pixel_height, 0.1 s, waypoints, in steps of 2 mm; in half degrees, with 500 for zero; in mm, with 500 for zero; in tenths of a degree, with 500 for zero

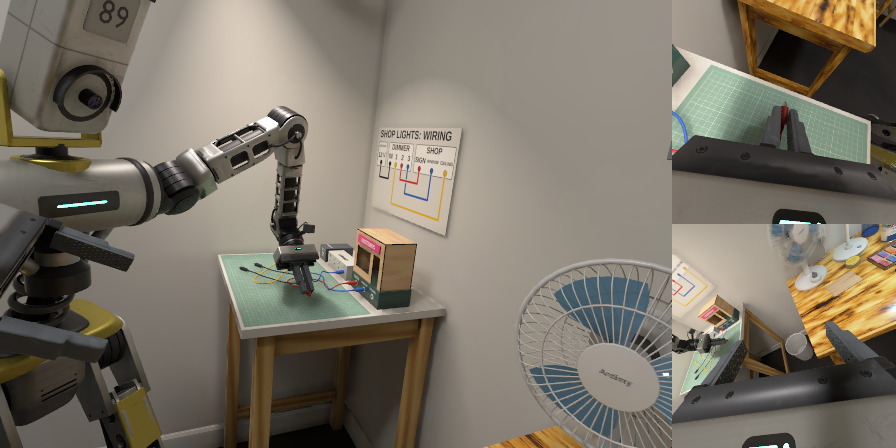R -206 166 338, 81 43 40, 27 32 -91, 110. L -42 381 925, 40 65 -64, -85 0 -53, 10. Base. Camera 1256, 2 21 98, 100 -9 0

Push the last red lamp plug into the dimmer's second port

R105297545 L309278440500467499490 B499500500
